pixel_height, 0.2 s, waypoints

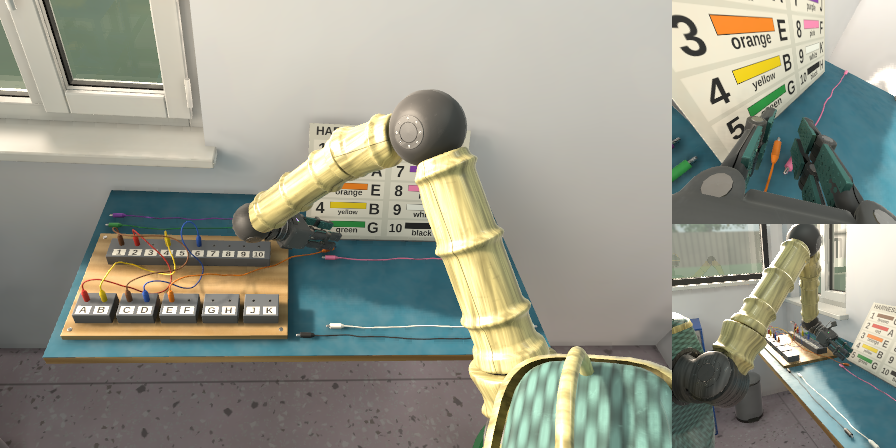R 61 870 865, 75 51 41, 48 -1 -88, 32. Base. Camera 931, 7 69 72, 100 -10 0

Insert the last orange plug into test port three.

R326235059500500500500 B500500500
